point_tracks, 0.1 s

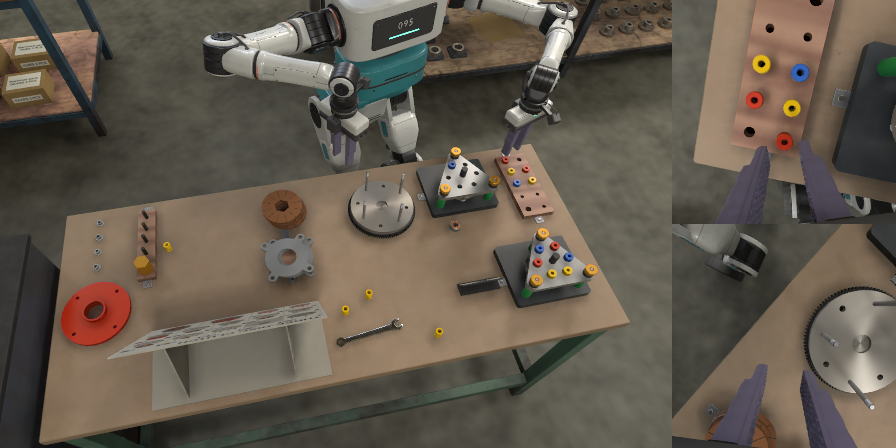R 19 -187 1302, 0 54 84, 70 60 -38, 37. L 522 -226 1424, 0 54 84, -85 45 -29, 32. Base. Camera 1157, 0 -54 -84
0: (342.7, 122.6, 1.201)
1: (334.7, 148.6, 1.312)
2: (349.5, 160.0, 1.291)
10: (524.0, 117.6, 1.323)
11: (503.9, 150.4, 1.417)
12: (516.9, 143.4, 1.432)
base: (0.000, 0.000, 0.000)

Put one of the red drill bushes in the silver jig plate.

0: (342.7, 122.5, 1.201)
1: (334.8, 148.5, 1.312)
2: (349.5, 159.9, 1.291)
10: (522.3, 120.9, 1.334)
11: (502.6, 153.3, 1.427)
12: (515.4, 146.2, 1.443)
